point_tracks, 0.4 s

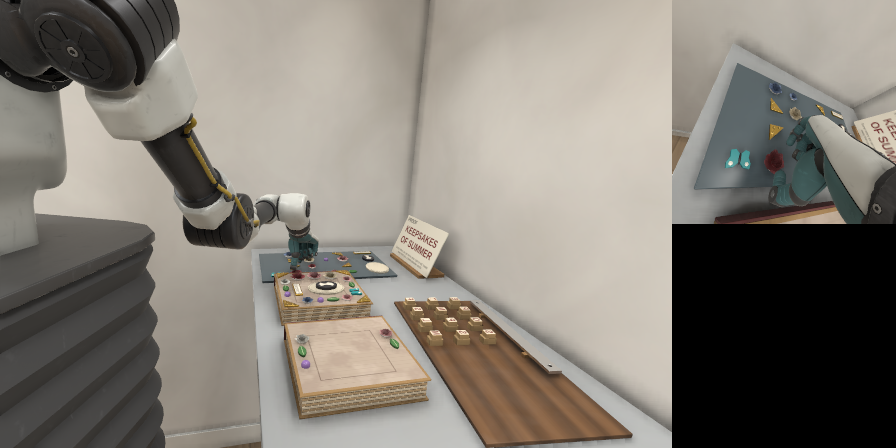R -113 127 1042, -6 97 22, 16 -21 96, 25, tips 16 19 106, 16 75 108, 7 44 75, -9 40 66, -21 39 60. Base. Camera 398, 5 -97 -23
0: (298.0, 226.6, 1.015)
1: (294.5, 268.6, 1.020)
2: (298.6, 263.6, 1.063)
3: (0.016, 0.019, 0.106)
4: (0.016, 0.075, 0.108)
5: (0.007, 0.044, 0.075)
6: (-0.009, 0.040, 0.066)
7: (-0.021, 0.039, 0.060)
base: (0.000, 0.000, 0.000)

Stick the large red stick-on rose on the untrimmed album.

0: (298.2, 226.7, 1.013)
1: (294.8, 268.8, 1.017)
2: (298.9, 263.8, 1.061)
4: (0.016, 0.075, 0.107)
6: (-0.010, 0.040, 0.066)
